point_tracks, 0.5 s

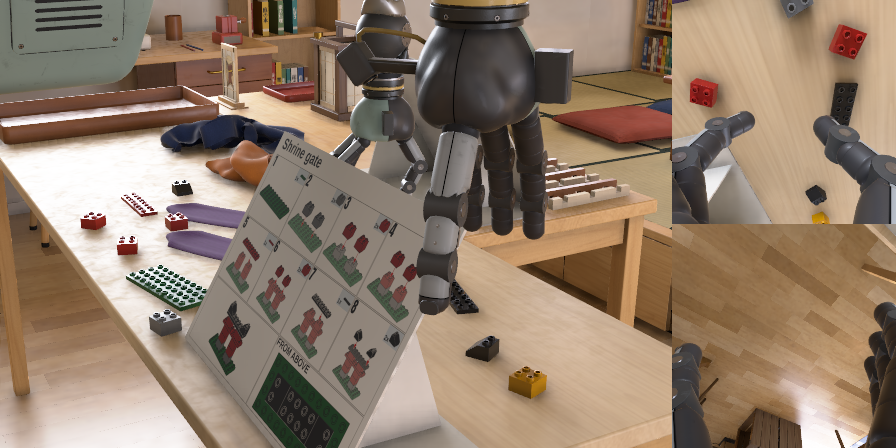R 90 15 641, 2 95 32, 42 -30 86, 126, tips 0 -75 145, 23 74 147, 0 74 147, -23 74 147. L 67 -43 1422, 0 95 31, 99 -4 10, 45, tips 0 32 145, 23 -103 129, 0 -30 147, -23 -103 129. Base. Camera 1336, -1 -95 -32
0: (476.6, 63.6, 0.602)
1: (434.6, 284.9, 0.579)
2: (501.6, 212.9, 0.704)
3: (0.000, -0.075, 0.145)
4: (0.023, 0.074, 0.147)
5: (0.000, 0.074, 0.147)
6: (-0.023, 0.074, 0.147)
10: (381.7, 112.9, 1.385)
11: (402.8, 192.9, 1.426)
12: (358.8, 194.5, 1.419)
13: (0.000, 0.032, 0.145)
14: (0.023, -0.103, 0.129)
15: (0.000, -0.030, 0.147)
16: (-0.023, -0.103, 0.129)
base: (0.000, 0.000, 0.000)

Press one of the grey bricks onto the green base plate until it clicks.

0: (476.7, 63.3, 0.602)
1: (434.8, 284.6, 0.578)
2: (501.8, 212.8, 0.703)
10: (368.2, 136.9, 1.486)
11: (385.2, 207.8, 1.541)
12: (351.6, 215.6, 1.506)
15: (0.000, -0.031, 0.147)
